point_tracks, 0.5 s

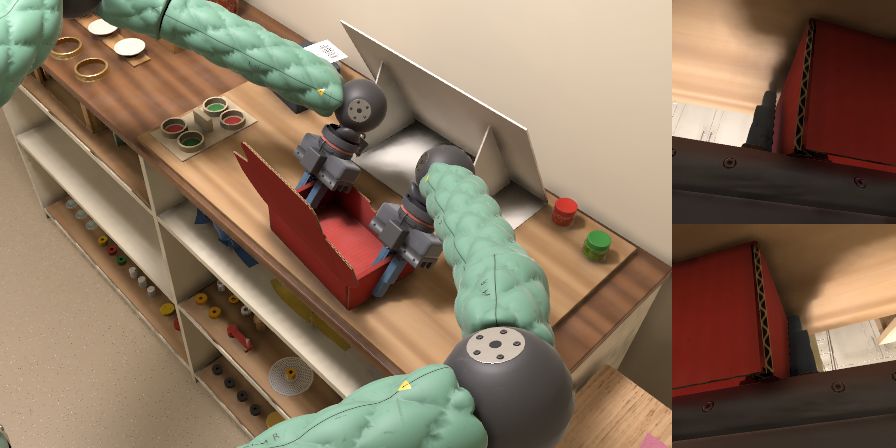R 63 96 1163, -48 82 32, 61 57 -55, 11. L -63 -26 1277, -50 81 32, 60 59 -54, 17. Base. Camera 939, 1 -69 -72
0: (413.9, 221.8, 1.124)
1: (369.0, 278.1, 1.171)
2: (381.3, 290.0, 1.154)
10: (332.9, 149.9, 1.238)
11: (304.7, 213.9, 1.267)
12: (292.5, 201.7, 1.287)
base: (0.000, 0.000, 0.000)

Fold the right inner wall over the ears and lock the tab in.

0: (413.5, 201.0, 1.086)
1: (365.5, 256.6, 1.142)
2: (386.2, 276.0, 1.115)
10: (329.7, 131.0, 1.204)
11: (305.6, 199.9, 1.233)
12: (288.6, 183.3, 1.260)
